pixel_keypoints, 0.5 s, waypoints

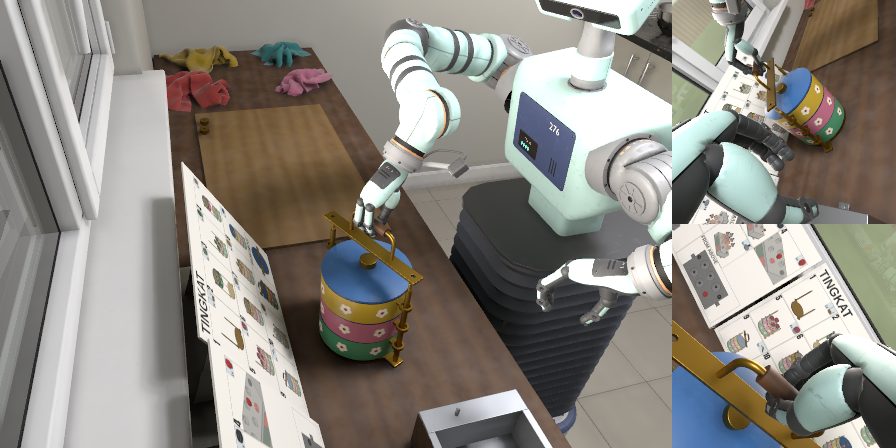R 64 9 861, -4 75 67, -81 37 -46, 0, tips 12 36 102, 17 44 104, 3 41 103. L 318 117 720, -13 75 65, 86 41 -31, 38, tips 13 -14 104, 18 -65 105, 4 -65 105. Base. Camera 796, 5 -78 -62

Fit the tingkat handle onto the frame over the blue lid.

R545422505542506504533514504t502514494i499491496m501497498 L770531500752641499707609501t500500500i500500500m500500500
